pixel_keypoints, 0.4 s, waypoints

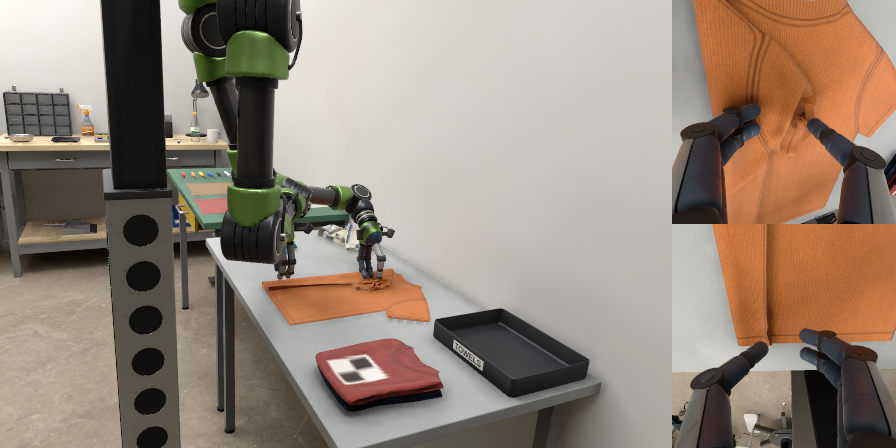R -149 124 1381, -6 95 30, 44 30 -85, 34, tips 0 -26 145, 12 25 147, -12 25 146. L 110 145 1502, 8 100 -1, 40 -5 -91, 51, tips 0 35 145, 12 -34 147, -12 -34 147. Base. Camera 1372, 5 -96 -27

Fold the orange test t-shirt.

R446504500441560503449573498t500500500i500500500m500500500 L532513504542574502529572507t500500500i500500500 B500500500
